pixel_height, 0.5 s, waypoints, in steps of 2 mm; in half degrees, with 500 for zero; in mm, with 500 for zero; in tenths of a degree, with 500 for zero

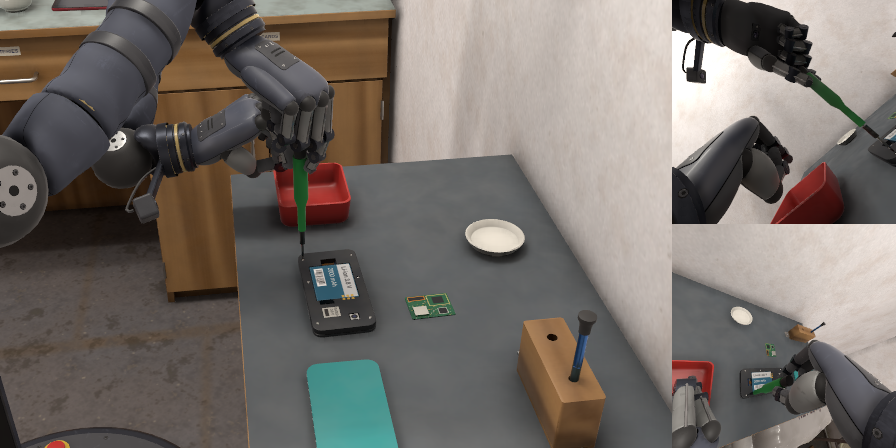R -42 466 822, 1 100 -9, 90 -5 -43, 2, tips 16 35 124, 16 59 125, 6 45 63, -10 43 56, -22 42 50. L -40 527 937, 85 49 19, -51 86 6, 0, tips 21 -44 80, 18 -48 125, 6 -43 74, -10 -40 67, -22 -39 60. Base. Camera 1489, 0 56 83, 100 1 0

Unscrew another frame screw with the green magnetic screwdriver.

R298163509500500500498t502522491i504478490m500500500r500499500l500500500 L305156481t500500499i500500500m500500500r500500500l500500500 B500500500
